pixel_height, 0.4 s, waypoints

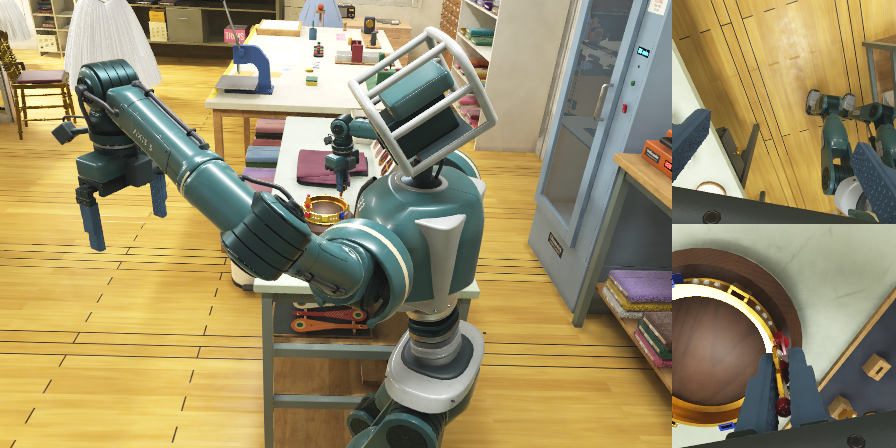R 56 759 1630, 4 100 4, 69 -5 72, 9. L -287 413 722, 0 100 0, 48 0 88, 110. Base. Camera 870, 2 48 88, 100 -5 0

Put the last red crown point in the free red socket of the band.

R341188103500500500491 L129224458
